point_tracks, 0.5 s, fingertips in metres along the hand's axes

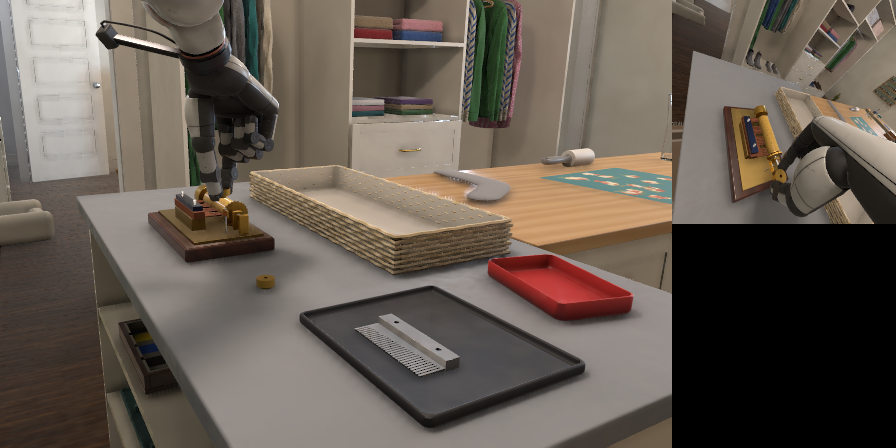R -170 -58 865, -2 97 26, 26 -24 93, 7, tips 22 46 176, 23 86 177, 9 64 89, -14 61 79, -31 59 72. Camera 287, 2 -97 -26
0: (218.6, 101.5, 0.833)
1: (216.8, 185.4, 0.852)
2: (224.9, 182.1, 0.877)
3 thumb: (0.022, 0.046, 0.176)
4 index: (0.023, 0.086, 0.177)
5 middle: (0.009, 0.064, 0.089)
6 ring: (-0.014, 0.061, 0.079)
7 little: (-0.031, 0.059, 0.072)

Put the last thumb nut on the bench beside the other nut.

0: (231.8, 106.0, 0.802)
1: (229.1, 192.3, 0.825)
2: (239.3, 190.1, 0.841)
3 thumb: (0.023, 0.057, 0.173)
4 index: (0.024, 0.074, 0.173)
5 middle: (0.009, 0.063, 0.089)
6 ring: (-0.015, 0.060, 0.079)
7 little: (-0.030, 0.059, 0.073)
